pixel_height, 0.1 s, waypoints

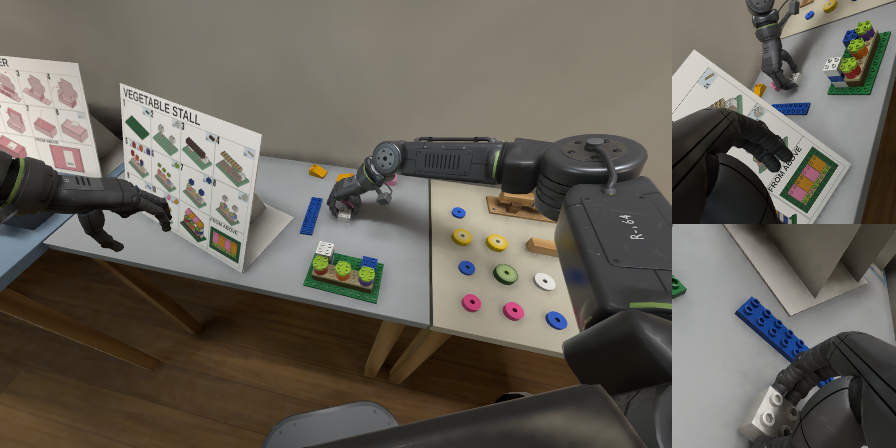R 22 503 457, 0 100 0, -98 0 20, 26, tips 12 19 104, 20 58 106, 6 58 105, -8 34 53, -18 33 48. L -298 319 246, 0 100 0, -77 0 -64, 54, tips 12 -6 104, 20 -73 105, 6 -73 105, -8 -34 55, -18 -33 50. Base. Head -10 50. Camera 521, 0 77 64, 100 0 0

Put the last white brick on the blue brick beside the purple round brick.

R344207038500500500486t503523493i499488497m499489496r500500498l500500500 L140233201500499500499t500500500i500500500m500500500r500501499l500500500 B500500500 E498500
